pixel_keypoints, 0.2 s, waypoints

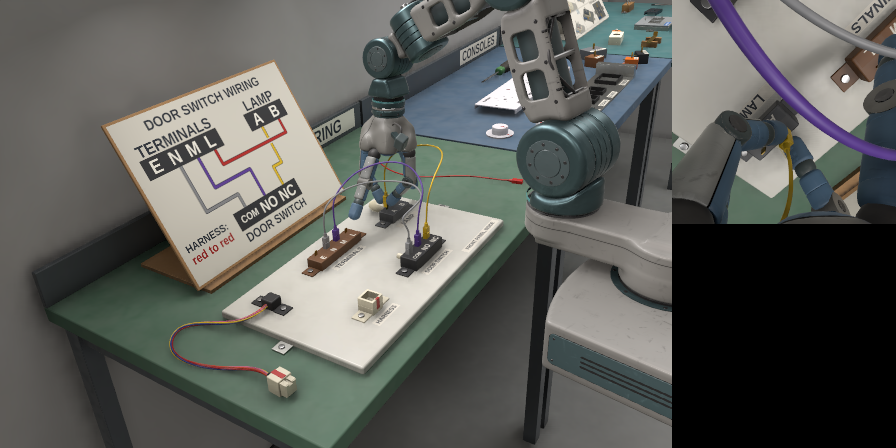R 97 -51 1230, 2 92 39, -81 -21 55, 2, tips 0 -9 155, 109 0 150, 0 12 156, -98 0 155. Base. Camera 601, -8 -88 -47

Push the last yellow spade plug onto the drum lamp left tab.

R551374504554466505546464502t500515491i501500500m500477485r500500500 B500500500
